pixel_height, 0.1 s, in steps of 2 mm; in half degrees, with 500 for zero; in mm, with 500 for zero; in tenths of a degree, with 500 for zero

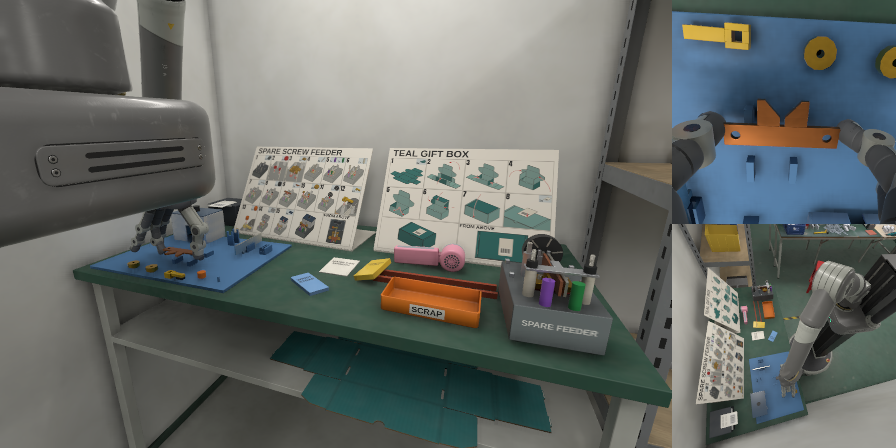R -388 282 795, -1 100 0, -93 -1 36, 91, tips 0 -60 176, 30 108 170, 0 54 178, -30 94 177. Base. Camera 1130, 0 27 96, 100 1 0

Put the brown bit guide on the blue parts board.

R179253417501500501485t500509500i500500499m500487499r500500500 B500500500
